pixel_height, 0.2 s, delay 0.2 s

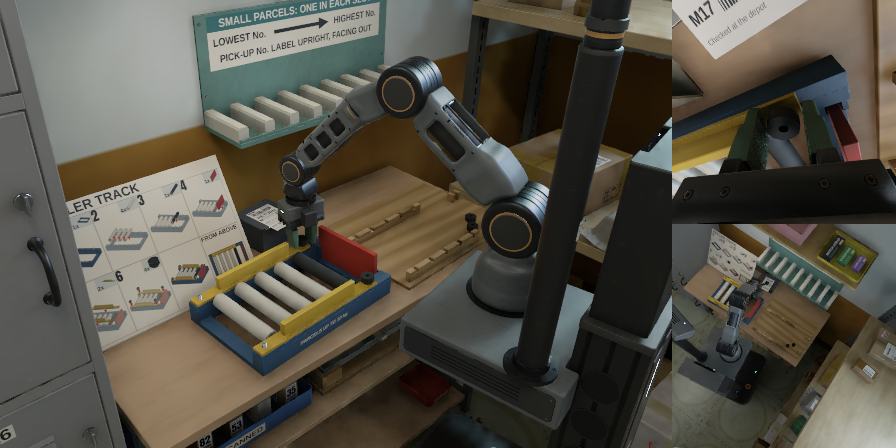R -77 774 1239, 0 100 0, 85 0 52, 36. Base. Camera 852, 0 51 86, 100 -1 0

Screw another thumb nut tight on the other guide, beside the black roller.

R301237079500400499500 B500500500
